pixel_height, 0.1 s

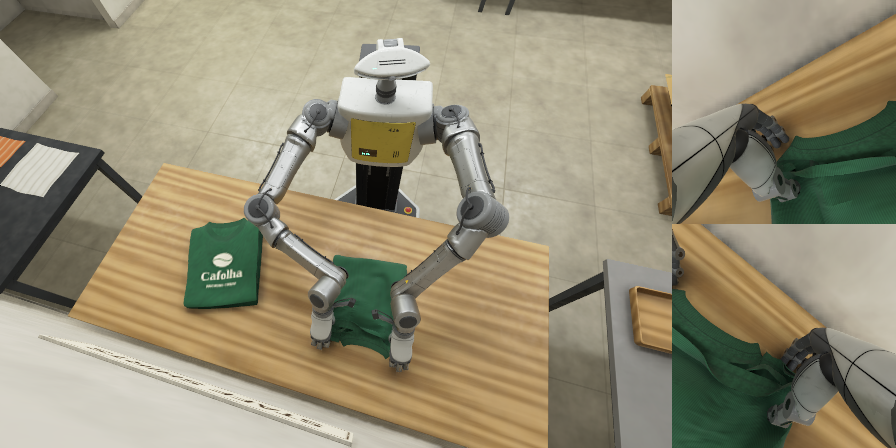R -96 1196 205, 5 98 21, -26 22 -94, 65, tips 12 10 134, 25 92 135, 7 91 135, -12 92 131. L 124 1198 138, 0 99 16, 3 -16 99, 59, tips 12 -13 134, 25 -88 136, 6 -89 135, -11 -89 131. Base. Camera 1220, -5 89 46, 100 6 0

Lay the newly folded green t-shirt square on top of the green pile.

R328327020500500500495t501504500i500496501m500496500r500496500 L393347019500500500495t501496500i500504500m500504500r500504500 B500500500
